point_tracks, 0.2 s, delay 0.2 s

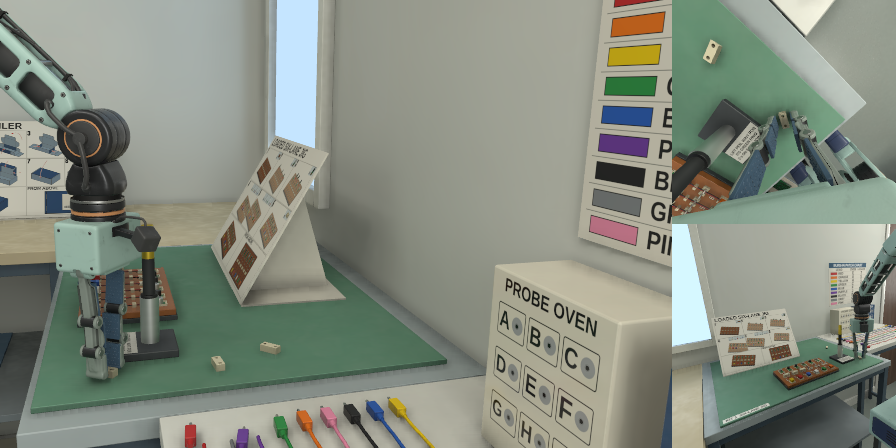R -296 170 829, -3 98 20, -26 19 -95, 24. Base. Camera 374, 3 -98 -20
0: (100.0, 265.0, 0.804)
1: (114.2, 349.1, 0.849)
2: (93.9, 362.1, 0.808)
base: (0.000, 0.000, 0.000)

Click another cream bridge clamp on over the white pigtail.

0: (100.5, 265.2, 0.804)
1: (108.6, 352.8, 0.838)
2: (99.3, 358.7, 0.819)
